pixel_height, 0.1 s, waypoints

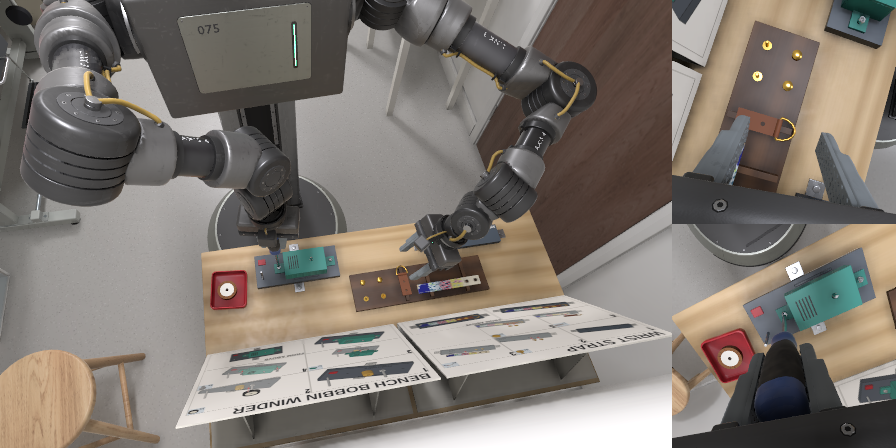R -87 829 360, 0 100 0, 100 0 -4, 29. L 215 909 353, -41 91 -11, -26 0 97, 60. Base. Camera 1002, 5 90 44, 100 -5 0

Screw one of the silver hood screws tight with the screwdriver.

R273242167500528500473 L410261093 B500500500
